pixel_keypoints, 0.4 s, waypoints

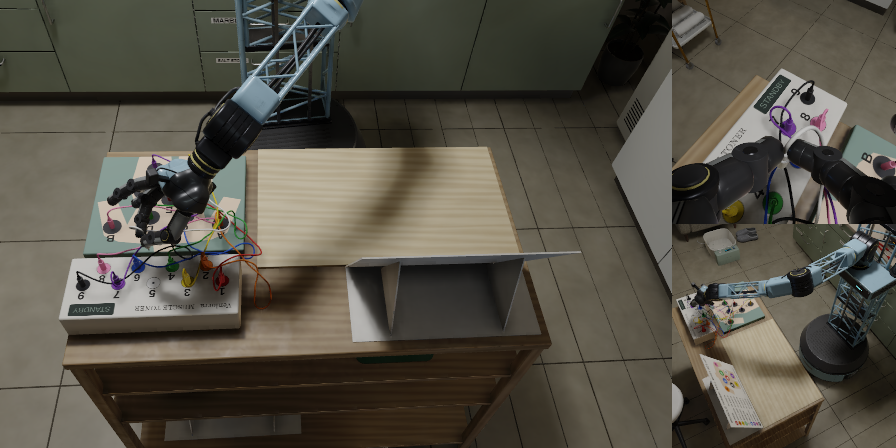R -371 18 1176, -66 69 30, -55 -71 44, 1, tips 0 -12 176, 30 94 176, 0 12 178, -30 98 175. Base. Camera 1970, 6 -60 -80

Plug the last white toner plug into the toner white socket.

R341493517306558517304550515t500506498i500500500m500489495r500501500 B500500500
